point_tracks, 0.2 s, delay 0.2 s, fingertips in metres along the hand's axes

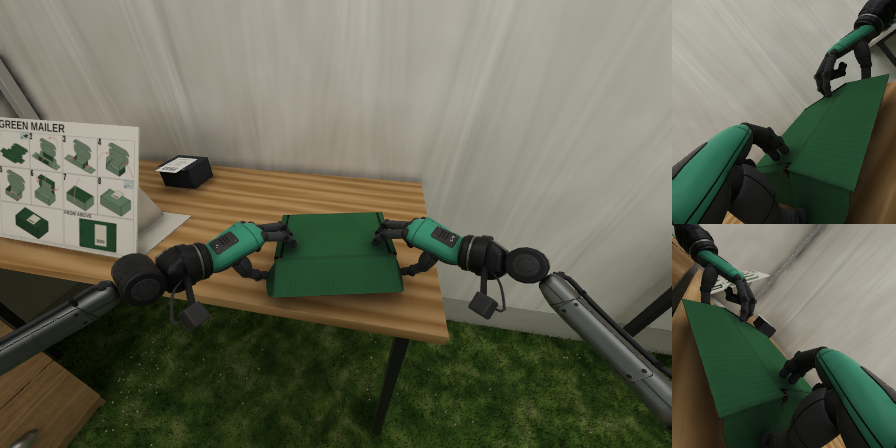R 115 64 518, -44 40 81, -65 -76 2, 68, tips 14 6 125, 23 89 125, 6 89 125, -10 41 63, -22 40 57. L -119 69 510, 40 37 84, -59 81 -8, 67, tips 14 -7 124, 24 -88 125, 6 -88 125, -10 -41 64, -22 -40 58. Base. Head 0 21. Camera 1201, 0 -81 -59
0: (436.2, 232.9, 0.422)
1: (405.4, 270.9, 0.517)
2: (377.4, 237.9, 0.519)
3 thumb: (0.014, 0.006, 0.125)
4 index: (0.023, 0.089, 0.125)
5 middle: (0.006, 0.089, 0.125)
6 ring: (-0.010, 0.041, 0.063)
7 little: (-0.022, 0.040, 0.057)
10: (231.4, 238.1, 0.409)
11: (262.4, 275.0, 0.507)
12: (288.6, 239.7, 0.513)
13 thumb: (0.014, -0.007, 0.124)
14 index: (0.024, -0.088, 0.125)
15 middle: (0.006, -0.088, 0.125)
16 ring: (-0.010, -0.041, 0.064)
17 little: (-0.022, -0.040, 0.058)
base: (0.000, 0.000, 0.000)
head: (-0.001, 0.375)

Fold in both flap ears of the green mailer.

0: (435.3, 232.9, 0.427)
1: (404.6, 271.8, 0.522)
2: (375.2, 235.4, 0.524)
3 thumb: (0.015, 0.001, 0.124)
4 index: (0.024, 0.092, 0.125)
5 middle: (0.006, 0.091, 0.125)
6 ring: (-0.010, 0.040, 0.066)
7 little: (-0.022, 0.040, 0.059)
10: (231.3, 238.2, 0.413)
11: (262.7, 275.8, 0.511)
12: (290.0, 236.3, 0.517)
13 thumb: (0.015, -0.001, 0.124)
14 index: (0.024, -0.092, 0.125)
15 middle: (0.006, -0.090, 0.125)
16 ring: (-0.010, -0.040, 0.066)
17 little: (-0.021, -0.039, 0.059)
head: (0.002, 0.378)
